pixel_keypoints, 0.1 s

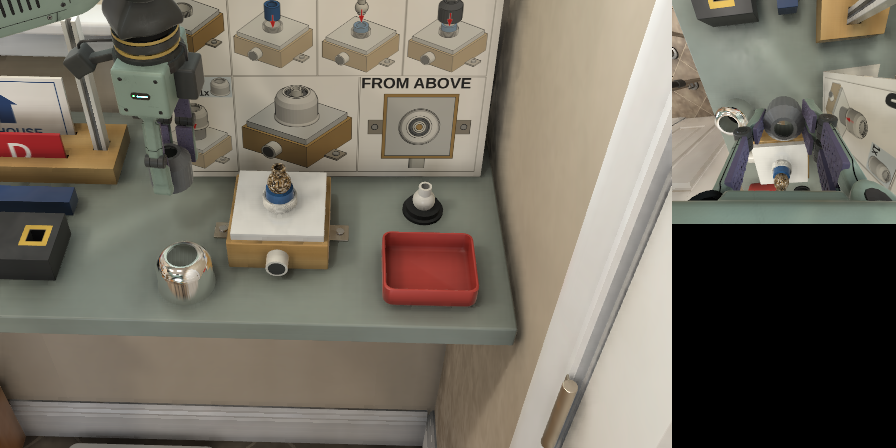R -181 -67 895, -1 70 72, 12 -71 69, 45. Camera 691, 1 -69 -72

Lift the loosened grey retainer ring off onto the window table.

R323317533332471534344421526
